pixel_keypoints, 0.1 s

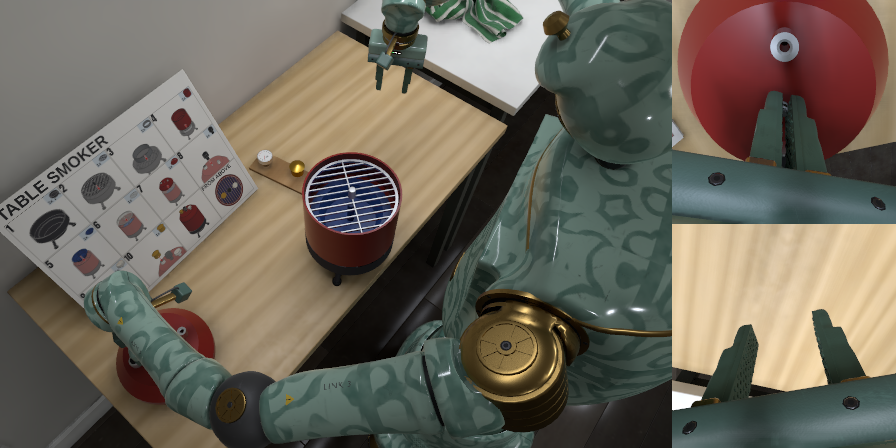R 121 -299 1100, -1 51 86, -99 -15 7, 44. L -328 225 950, 0 52 85, 37 79 -49, 5. Base. Camera 1812, 1 -51 -86

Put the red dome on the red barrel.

R561223500 L303624463327669469323654465 B500500500
